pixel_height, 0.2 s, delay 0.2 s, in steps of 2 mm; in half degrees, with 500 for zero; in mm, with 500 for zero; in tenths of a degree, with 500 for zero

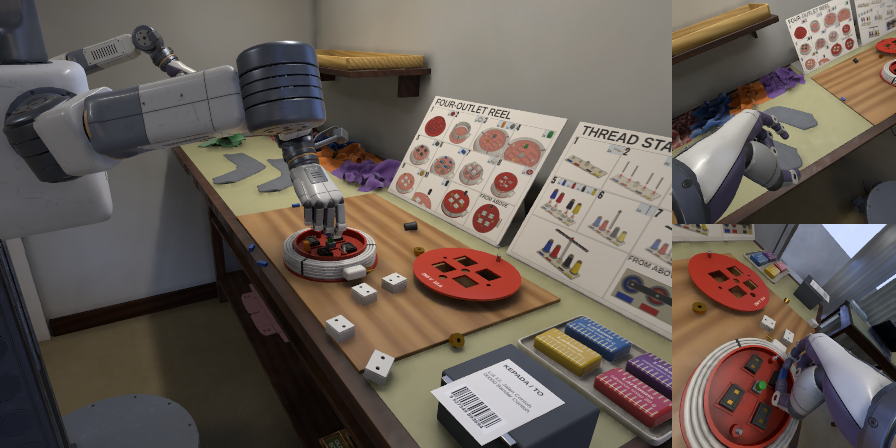R -15 354 769, 2 100 -3, 51 -3 -86, 7, tips 18 30 107, 18 61 108, 7 45 64, -10 41 58, -21 41 52. L -403 194 1304, 11 93 -36, -95 -2 -32, 27, tips 15 -14 124, 21 -77 125, 6 -34 76, -9 -32 67, -20 -34 61. Base. Camera 1225, 0 39 92, 100 0 0

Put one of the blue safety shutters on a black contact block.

R323247425500507501493t500504498i501495498m500500500r500499500l500500500 L194107515500500500499t500500500i500500500m500500500r500500501l501500501 B500500500
